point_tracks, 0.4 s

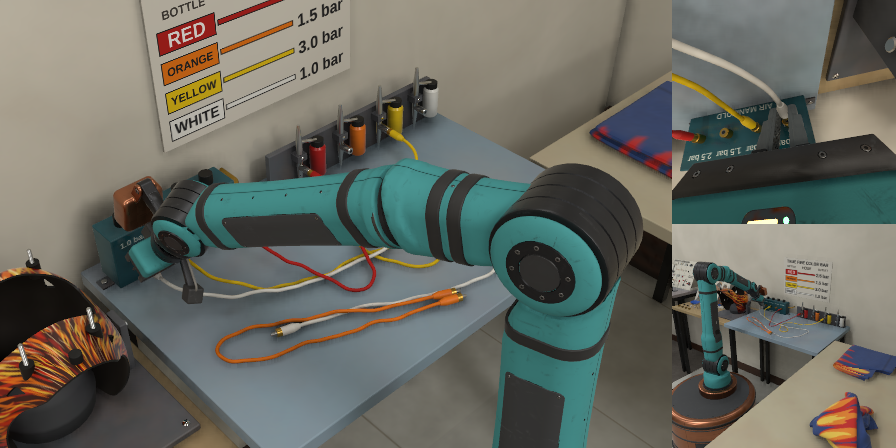R -286 69 1416, -40 34 85, -74 43 -52, 12. Camera 992, -1 -78 -62
0: (170.9, 242.2, 1.314)
1: (160.8, 262.3, 1.425)
2: (143.3, 271.7, 1.408)

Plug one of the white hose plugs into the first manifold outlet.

0: (164.5, 235.8, 1.322)
1: (151.9, 258.3, 1.430)
2: (140.9, 264.1, 1.419)
